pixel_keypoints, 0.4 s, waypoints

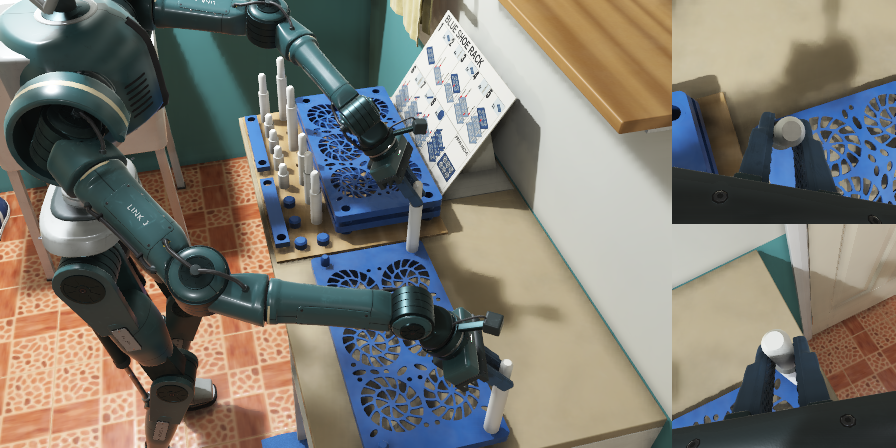R 257 234 1067, 72 52 45, -4 68 -73, 18. L 161 -55 1375, 56 70 44, -28 66 -69, 17. Base. Camera 1086, -1 -73 -69

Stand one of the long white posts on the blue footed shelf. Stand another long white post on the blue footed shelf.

R614673500662698511667753490 L548390500576474493582442508 B500500500
